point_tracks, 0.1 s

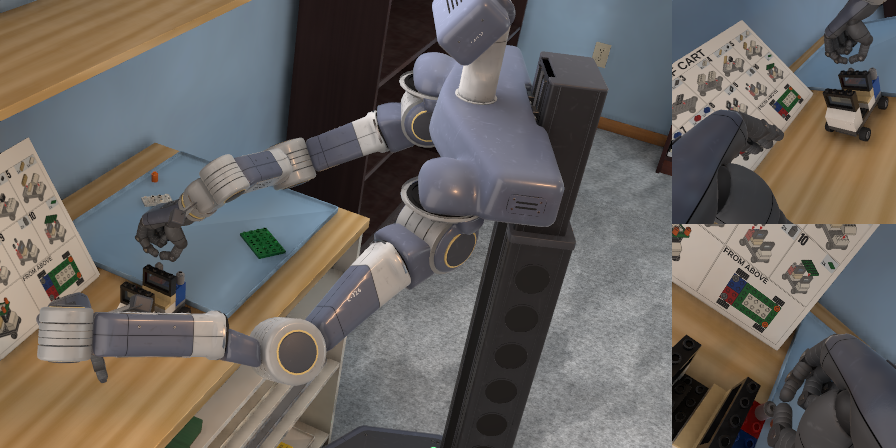R -327 64 1688, -14 83 54, -89 -34 29, 0, tips 18 38 106, 19 55 107, 6 43 74, -10 40 66, -21 39 59. L -371 182 1379, 2 62 78, 42 71 -57, 96, tips 15 12 123, 21 -106 124, 4 -106 125, -13 -107 122, -28 -104 102. Base. Camera 1098, 11 -84 -53
0: (161.1, 202.9, 1.623)
1: (163.3, 259.2, 1.685)
2: (154.3, 255.5, 1.691)
3: (0.018, 0.038, 0.106)
4: (0.019, 0.055, 0.107)
5: (0.006, 0.043, 0.074)
6: (-0.010, 0.040, 0.066)
7: (-0.021, 0.039, 0.059)
10: (70.5, 298.8, 1.285)
11: (100.7, 373.3, 1.346)
12: (80.3, 313.6, 1.412)
13: (0.015, 0.012, 0.123)
14: (0.021, -0.106, 0.124)
15: (0.004, -0.106, 0.125)
16: (-0.013, -0.107, 0.122)
17: (-0.028, -0.104, 0.102)
base: (0.000, 0.000, 0.000)

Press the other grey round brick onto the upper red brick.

0: (161.5, 207.5, 1.629)
1: (163.6, 263.5, 1.690)
2: (154.9, 259.6, 1.697)
4: (0.019, 0.056, 0.108)
5: (0.006, 0.043, 0.075)
6: (-0.010, 0.039, 0.066)
10: (70.7, 298.5, 1.285)
11: (100.8, 373.1, 1.346)
12: (80.4, 313.4, 1.412)
